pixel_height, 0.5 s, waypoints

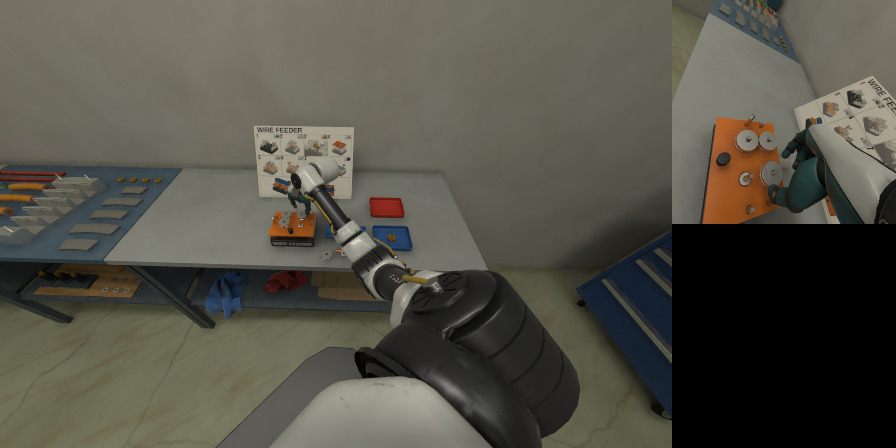R -128 559 593, 0 100 0, -80 0 60, 26, tips 14 18 124, 15 75 125, 7 43 74, -10 40 66, -21 39 60. Base. Head -43 47. Camera 675, 0 73 68, 100 0 0

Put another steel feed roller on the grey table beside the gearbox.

R301213086500500500500t500500500i500499500m500500500r500500500l500500500 B500500500
